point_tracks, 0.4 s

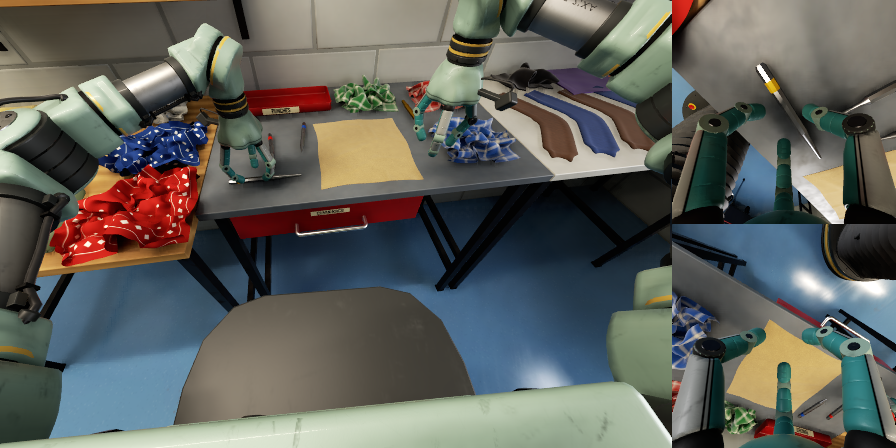R 207 -171 519, 0 62 78, -99 13 -10, 48, tips 0 -32 147, 27 16 146, -28 16 146. L -198 -125 601, 0 62 78, -14 -78 62, 49, tips 0 32 147, 28 -16 147, -28 -16 146. Base. Head -5 51. Camera 1211, 0 -62 -78
0: (456.7, 78.1, 0.425)
1: (450.0, 138.9, 0.522)
2: (419.1, 141.9, 0.515)
3: (0.000, -0.032, 0.147)
4: (0.027, 0.016, 0.146)
5: (-0.028, 0.016, 0.146)
10: (237.2, 124.2, 0.507)
11: (253.4, 161.8, 0.622)
12: (251.4, 180.4, 0.579)
13: (0.000, 0.032, 0.147)
14: (0.028, -0.016, 0.147)
15: (-0.028, -0.016, 0.146)
base: (0.000, 0.000, 0.000)
head: (-0.082, 0.897)

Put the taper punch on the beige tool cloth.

0: (456.7, 78.1, 0.425)
1: (450.1, 138.9, 0.522)
2: (419.0, 141.9, 0.515)
4: (0.028, 0.016, 0.146)
10: (239.3, 129.7, 0.517)
11: (254.7, 165.8, 0.632)
12: (253.1, 184.3, 0.589)
13: (0.000, 0.033, 0.147)
14: (0.028, -0.017, 0.147)
15: (-0.028, -0.016, 0.147)
